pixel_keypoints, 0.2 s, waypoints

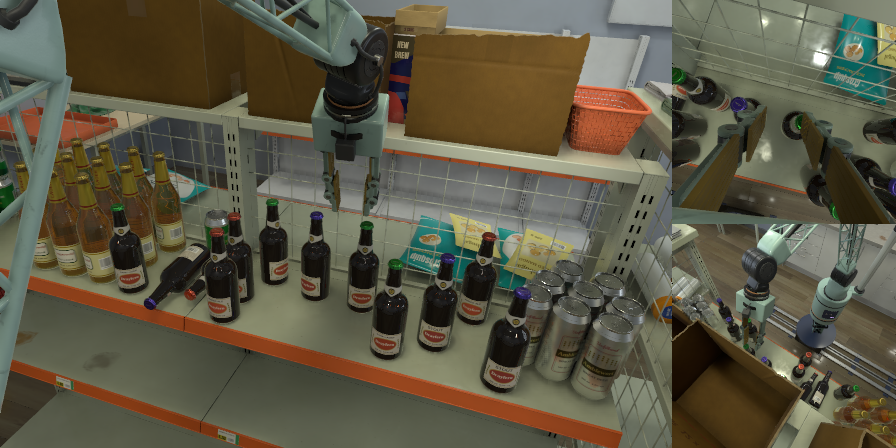R 32 -48 955, 3 62 78, 98 14 -15, 52. Base. Camera 1668, 4 -87 -49

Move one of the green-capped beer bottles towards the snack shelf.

R530403507510463505545467510 B500500500
